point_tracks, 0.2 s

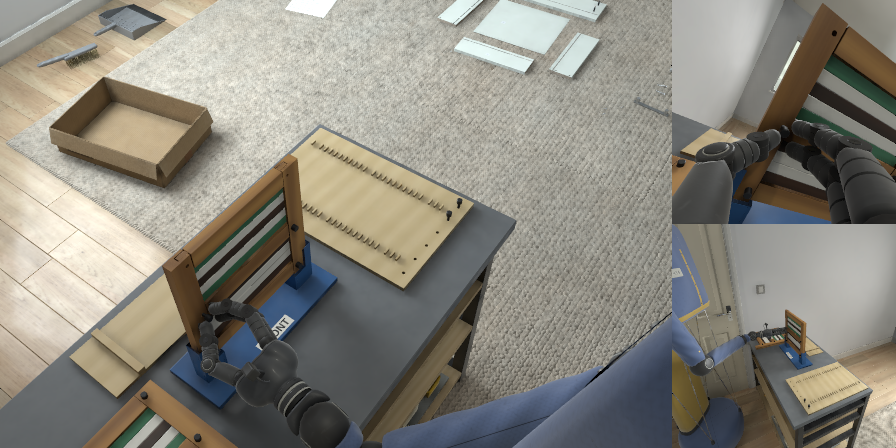R -205 168 1175, -71 -55 44, 64 -77 9, 10, tips 0 -16 175, 15 19 178, -15 13 177. Base. Camera 1189, -2 -65 -76
0: (261.2, 367.2, 1.122)
1: (208.3, 328.9, 1.173)
2: (219.7, 315.3, 1.176)
3: (0.000, -0.016, 0.175)
4: (0.015, 0.019, 0.178)
5: (-0.015, 0.013, 0.177)
base: (0.000, 0.000, 0.000)

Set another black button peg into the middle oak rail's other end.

0: (260.9, 367.0, 1.122)
1: (206.3, 330.6, 1.173)
2: (221.0, 313.2, 1.176)
3: (0.000, -0.023, 0.177)
4: (0.015, 0.018, 0.178)
5: (-0.015, 0.016, 0.177)
